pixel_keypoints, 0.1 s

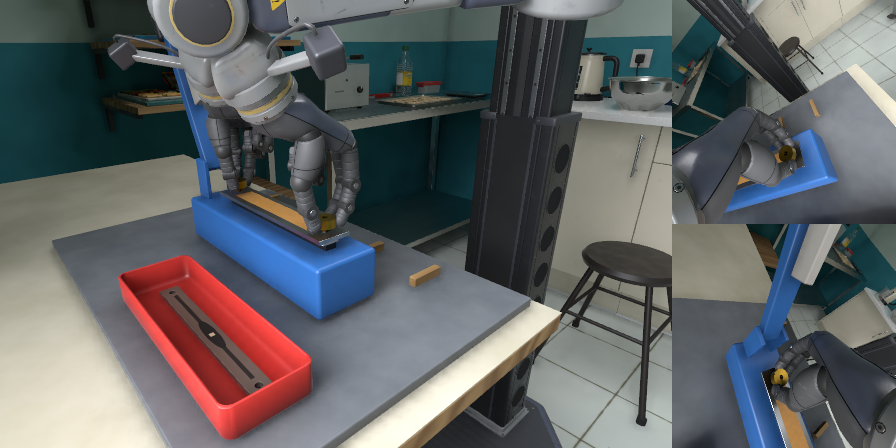R -141 -64 617, 1 93 37, 13 -37 92, 17, tips 14 30 124, 24 63 125, 6 62 125, -10 43 56, -22 42 51. L -12 -8 474, 2 92 38, -66 30 -69, 17, tips 15 -31 124, 24 -61 125, 6 -64 125, -10 -43 56, -22 -42 51. Base. Camera 286, -1 -93 -38

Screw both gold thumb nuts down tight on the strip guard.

R391301499399435510403428490t501501500i500499500m500500500r500499500l501499500 L484318503480492512494481494t501499500i499500500m500500500r500500500l501500500 B500500500
